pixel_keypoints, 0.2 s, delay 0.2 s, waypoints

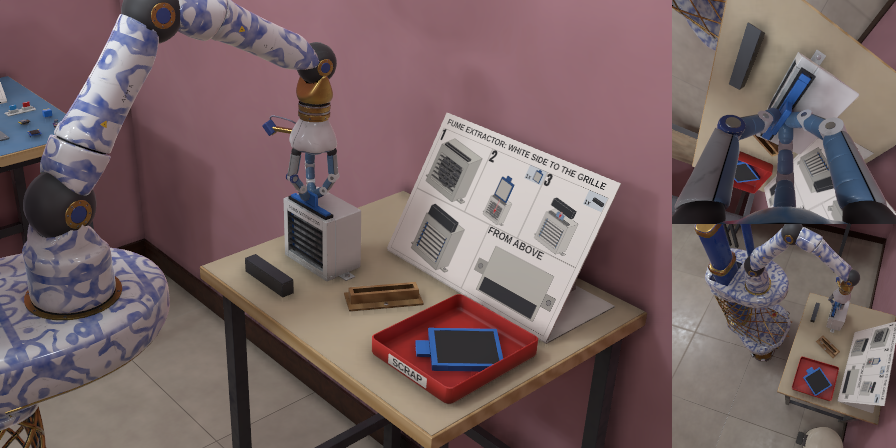R -47 -61 1811, -5 91 41, 78 -22 58, 4, tips 0 -13 146, 6 6 144, -6 6 144. Base. Camera 1736, 0 -88 -47

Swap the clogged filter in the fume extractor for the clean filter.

R477371503470461503477458502t500501499i499499499m501499499 B500500500
